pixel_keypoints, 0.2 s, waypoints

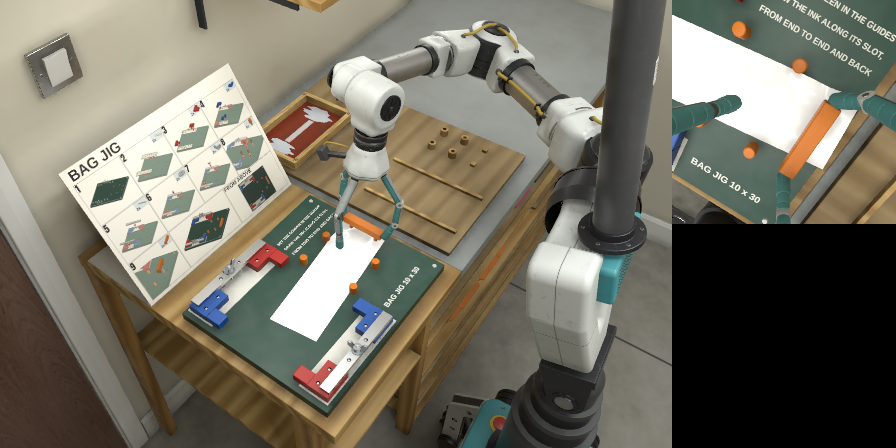R 40 13 1265, -10 77 63, 59 -47 66, 97, tips 0 -53 200, 49 27 200, -49 27 199. Base. Camera 1004, -1 -68 -73

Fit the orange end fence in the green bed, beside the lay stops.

R526440506504531510533495502t500499500i479497499m521497498 B500500500
